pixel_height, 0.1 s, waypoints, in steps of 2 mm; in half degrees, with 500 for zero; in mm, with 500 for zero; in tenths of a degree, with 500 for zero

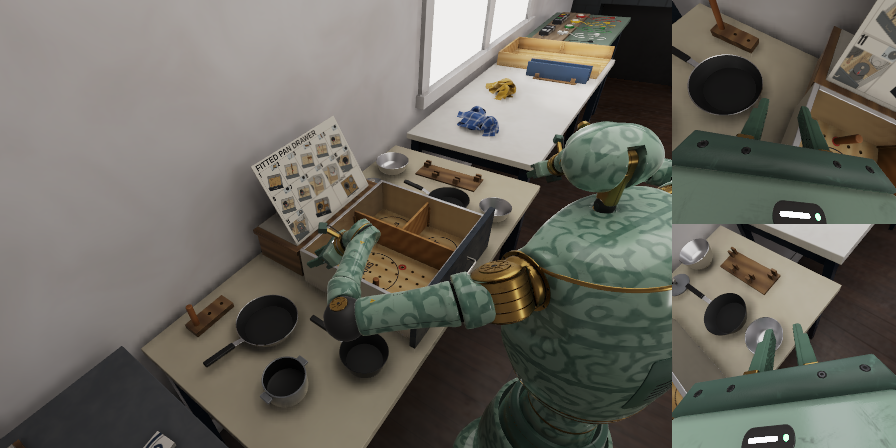R 626 820 1217, -13 69 72, 98 0 18, 26. L -131 854 894, -70 64 31, 41 0 91, 42. Base. Camera 1768, -5 63 78, 100 8 0

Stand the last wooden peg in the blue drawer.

R534173474500500500500 L314258457500500500500 B498522500
